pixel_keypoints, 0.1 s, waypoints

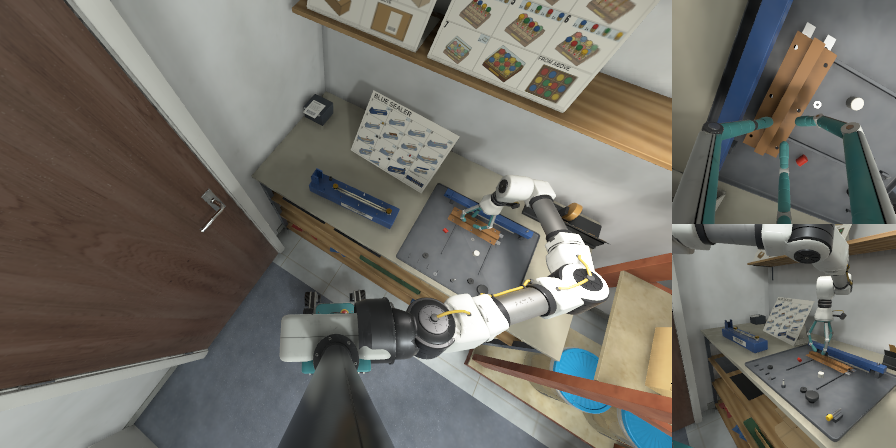R 590 -16 1116, 1 36 93, -59 76 -29, 39, tips 0 -26 199, 23 13 199, -23 13 199. Base. Camera 1103, -1 -36 -93

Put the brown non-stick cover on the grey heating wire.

R652480510639488509634505508t500500500i500500500m500500500 B500500500
